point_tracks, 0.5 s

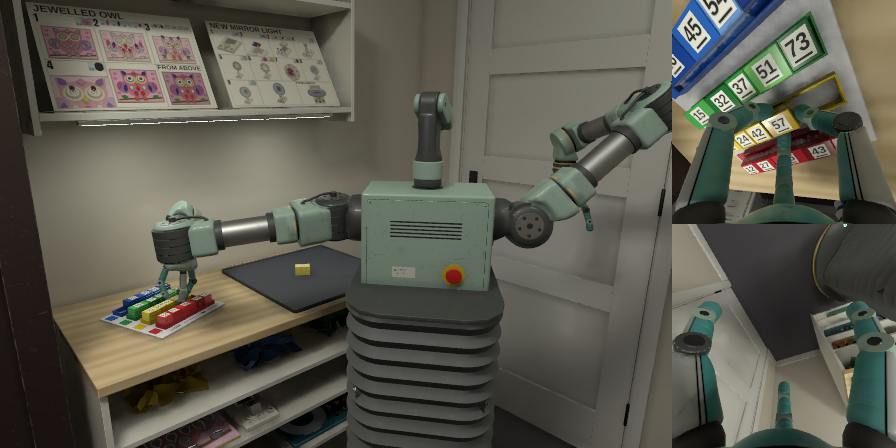R 625 4 1345, 1 97 25, -98 -4 19, 142, tips 0 -82 147, 71 41 147, -71 41 147. L -455 213 1374, -13 98 17, 50 -8 86, 29, tips 0 22 146, 20 -11 146, -20 -11 146. Base. Camera 584, -1 -97 -25
0: (561.8, 182.1, 1.315)
1: (588.2, 225.6, 1.329)
2: (526.6, 223.2, 1.360)
3: (0.000, -0.082, 0.147)
4: (0.071, 0.041, 0.147)
5: (-0.071, 0.041, 0.147)
10: (180.1, 256.7, 1.353)
11: (183.5, 295.1, 1.395)
12: (170.1, 298.9, 1.352)
13: (0.000, 0.022, 0.146)
14: (0.020, -0.011, 0.146)
15: (-0.020, -0.011, 0.146)
base: (0.000, 0.000, 0.000)

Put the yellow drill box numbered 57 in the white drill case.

0: (561.8, 182.1, 1.314)
1: (588.2, 225.6, 1.329)
2: (526.6, 223.1, 1.360)
10: (180.1, 249.5, 1.350)
11: (184.2, 288.1, 1.394)
12: (169.3, 292.0, 1.346)
13: (0.000, 0.023, 0.146)
14: (0.022, -0.012, 0.146)
15: (-0.021, -0.012, 0.146)
